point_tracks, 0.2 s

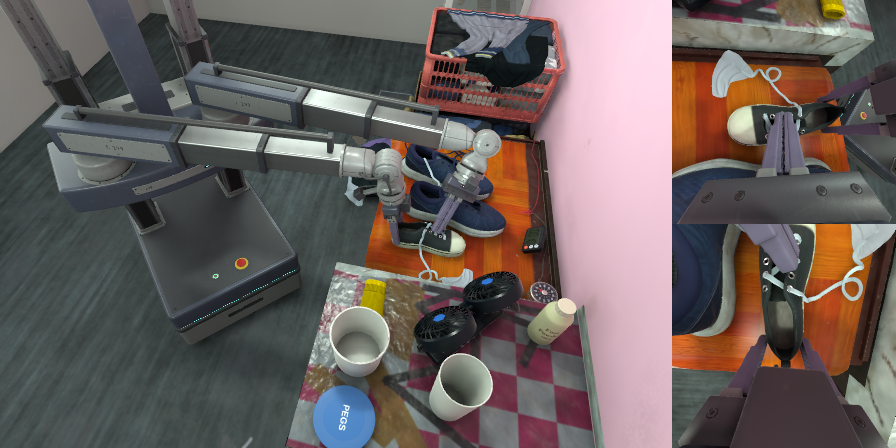R 167 21 1088, 21 64 74, -25 77 -59, 48. L 263 10 1047, -38 84 38, -92 -39 -7, 1. Camera 912, -1 -61 -80
0: (392.3, 200.6, 0.999)
1: (399.1, 221.1, 1.108)
2: (395.0, 240.9, 1.068)
10: (460.0, 186.1, 1.001)
11: (433.0, 225.2, 1.046)
12: (440.3, 228.3, 1.048)

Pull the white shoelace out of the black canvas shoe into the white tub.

0: (391.8, 200.6, 0.999)
1: (398.2, 222.3, 1.106)
2: (394.7, 239.4, 1.071)
10: (461.4, 187.3, 0.995)
11: (434.0, 226.9, 1.036)
12: (441.0, 230.0, 1.038)
